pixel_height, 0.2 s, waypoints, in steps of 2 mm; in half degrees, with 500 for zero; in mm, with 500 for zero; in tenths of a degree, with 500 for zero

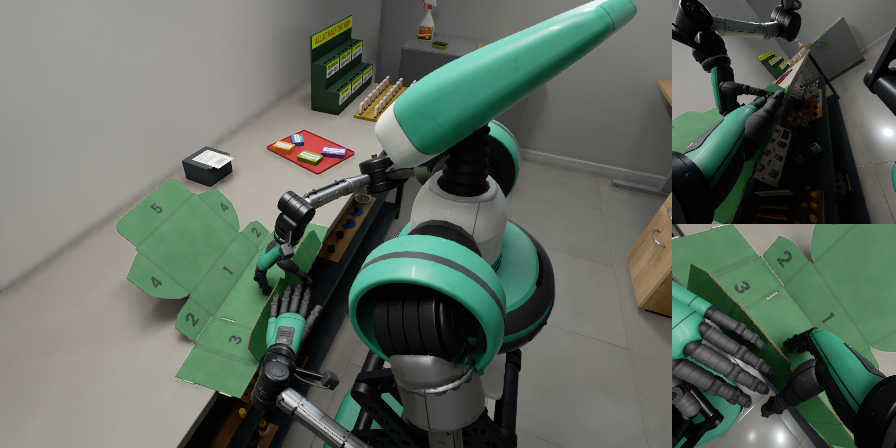R -103 709 631, 34 94 -3, -94 34 3, 96, tips 16 -12 123, 21 102 125, 4 98 127, -12 107 121, -28 104 102. L -66 756 526, 3 87 50, -9 50 -86, 30, tips 56 -104 74, 27 -144 97, 4 -153 102, -18 -145 98, -40 -122 83. Base. Camera 1594, 2 63 77, 100 -3 0

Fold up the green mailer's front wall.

R286287438499500495500t500501500i500505498m499515499l500500500 L297334418500500499499t500500500i500500500m499500500r500500500l497500499 B500500500
